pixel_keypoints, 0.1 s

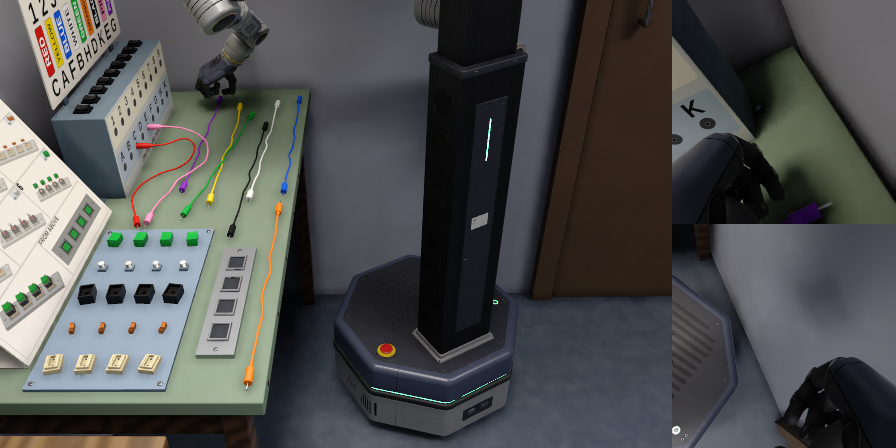R 418 -227 1724, 27 95 14, -39 -2 92, 9, tips 18 30 107, 18 65 108, 6 43 74, -10 40 66, -21 39 60. L -316 -343 1749, 2 66 75, 100 -6 3, 10, tips 17 -29 106, 18 -65 108, 6 -43 74, -10 -40 66, -22 -39 60. Base. Camera 1531, -4 -81 -58

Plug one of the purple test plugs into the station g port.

R645305500660370498651372502t500499500i500500500m500500500r500500500l500500500 L376259508390314507377315508t500500500i500500500m500500500r500500500l500500500 B500500500
